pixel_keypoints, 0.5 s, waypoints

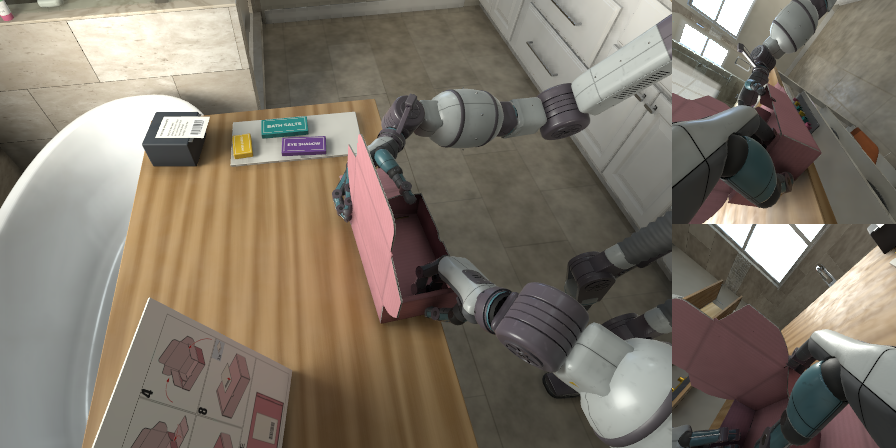R 86 -42 847, 19 87 -45, -98 19 -4, 111, tips 28 -7 154, 30 124 155, 6 124 155. L 170 148 743, -37 53 76, 18 84 -50, 4, tips 22 -48 150, 30 -72 152, 6 -73 152. Base. Camera 723, -2 -59 -81

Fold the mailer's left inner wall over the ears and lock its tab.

R527406511567468514514482509t471507497i501502499m500501500 L634587493592627505589612499t503479492i500512496m501510497 B500500500
